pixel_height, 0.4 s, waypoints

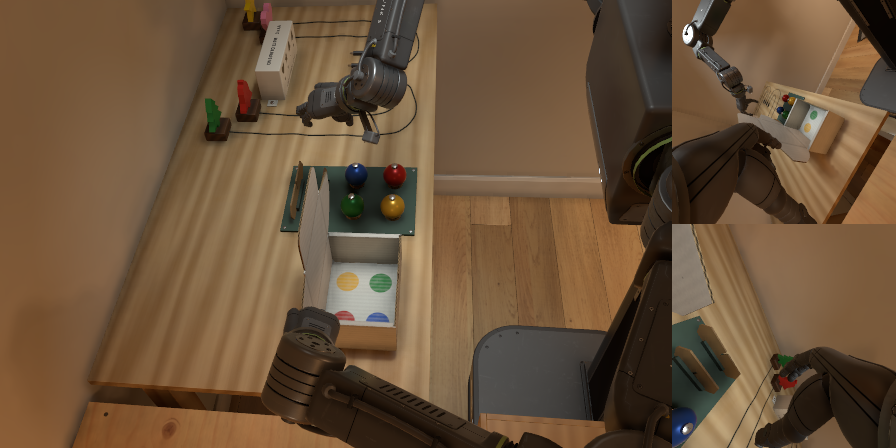R -91 791 875, 0 86 50, -99 -7 12, 64, tips 13 0 105, 20 75 106, 5 79 105, -9 34 56, -18 33 50. L -103 724 361, -32 94 10, -28 0 -96, 61, tips 13 11 103, 13 -89 104, 5 -37 63, -9 -34 56, -18 -33 50. Base. Camera 983, -8 78 62, 100 10 0

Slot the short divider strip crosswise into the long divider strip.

R320149122500499500465t500519500i500484500m500481500r500500500l500500500 L309355259500500500499t500500500i500500500m500500500r500500501l500500500 B500500500
